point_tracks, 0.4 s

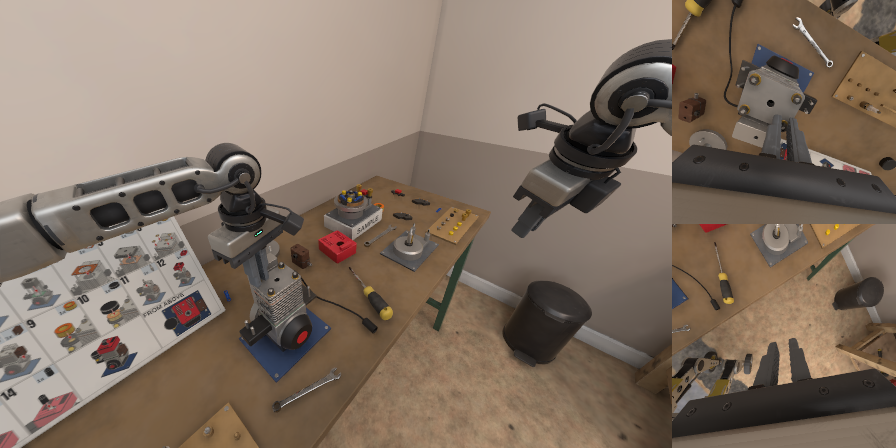R 300 2 400, 6 63 77, 87 -42 27, 15. L -143 97 472, 1 84 55, -50 47 -72, 9. Base. Camera 540, 0 -83 -55
0: (577.7, 161.7, 0.307)
1: (518.8, 229.0, 0.395)
2: (533.6, 219.6, 0.405)
10: (245.0, 220.8, 0.406)
11: (252.0, 280.5, 0.461)
12: (263.5, 270.6, 0.482)
base: (0.000, 0.000, 0.000)

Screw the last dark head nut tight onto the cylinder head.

0: (577.4, 161.9, 0.308)
1: (518.6, 229.1, 0.396)
2: (533.5, 219.7, 0.405)
10: (242.5, 222.0, 0.403)
11: (249.9, 277.3, 0.468)
12: (261.3, 275.9, 0.471)
